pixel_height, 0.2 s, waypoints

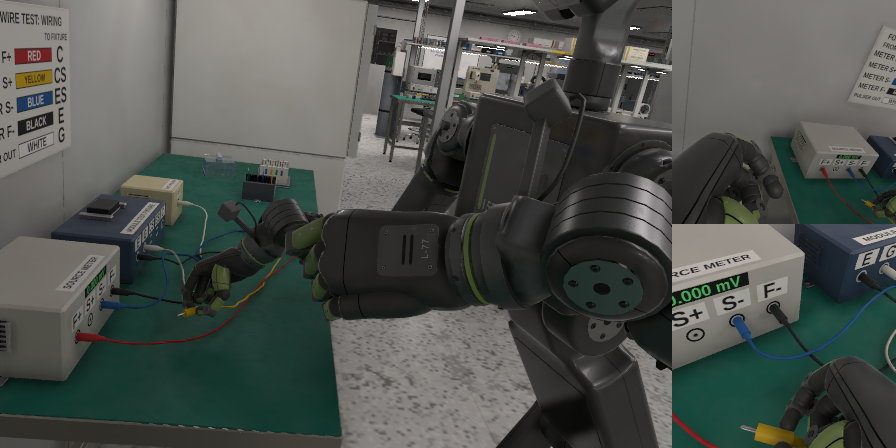R -179 457 825, -26 84 -48, -71 16 68, 2, tips 17 34 106, 19 57 108, 7 45 63, -10 43 56, -22 42 51. L 32 177 437, -15 58 80, 99 8 13, 14, tips 17 -27 107, 18 -67 108, 6 -44 74, -10 -40 66, -21 -39 60. Base. Camera 512, 4 31 95, 99 -13 0

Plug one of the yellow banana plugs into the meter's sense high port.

R177315058499518497498t501503499i501497498m500500500r500500500l500500501 L344265334500500500501t500500500i500500500m500500500r500500500l500500500
